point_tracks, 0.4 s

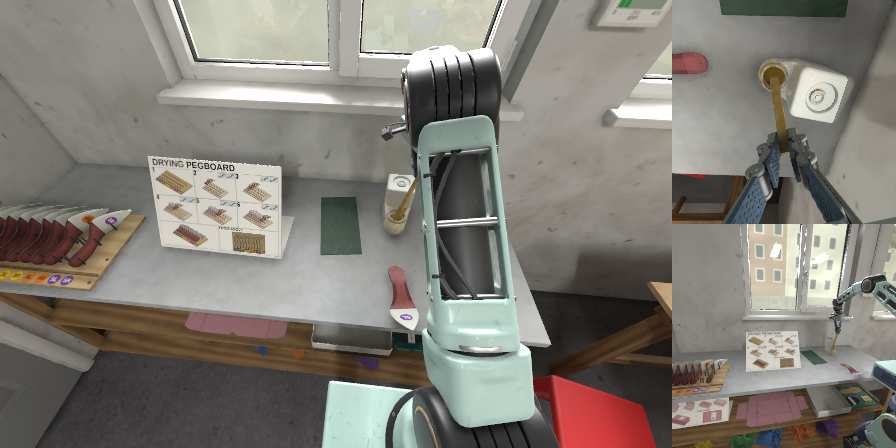R 251 -151 824, 25 58 77, -28 -72 63, 12. Base. Head 6 49. Camera 762, 0 -66 -75
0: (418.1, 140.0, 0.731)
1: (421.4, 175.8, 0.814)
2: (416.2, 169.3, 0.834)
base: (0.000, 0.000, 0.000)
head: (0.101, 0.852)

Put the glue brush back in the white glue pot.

0: (417.2, 139.1, 0.727)
1: (420.6, 174.7, 0.811)
2: (415.9, 168.7, 0.829)
head: (0.098, 0.850)
